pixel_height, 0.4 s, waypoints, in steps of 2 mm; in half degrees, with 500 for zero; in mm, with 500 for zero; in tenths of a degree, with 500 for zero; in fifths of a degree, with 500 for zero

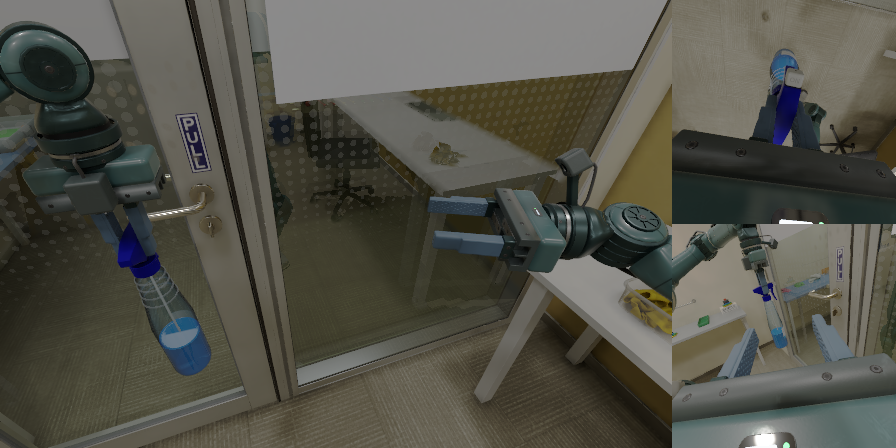R 133 239 327, -99 1 15, 15 0 99, 66. L -252 263 306, 1 100 -1, 96 -1 27, 19. Base. Head 0 37. Camera 1403, 0 60 80, 100 0 0

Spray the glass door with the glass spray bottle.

R440220582 L135245571500500500481 B473512542 E501500
